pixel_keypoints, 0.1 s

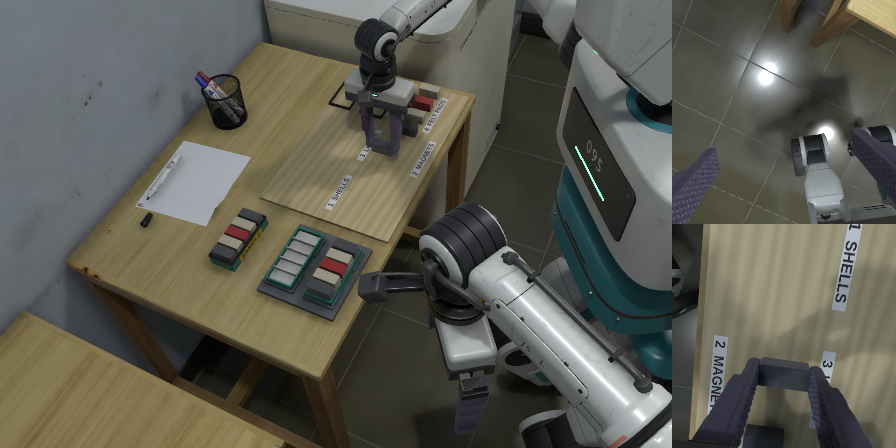R 98 -169 1354, 10 61 79, -88 -31 36, 46. L 139 176 782, 10 61 79, -13 -78 62, 128. Base. Camera 1036, -10 -61 -79

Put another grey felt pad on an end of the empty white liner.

R528331476545402479518391477 L618643500 B500500500
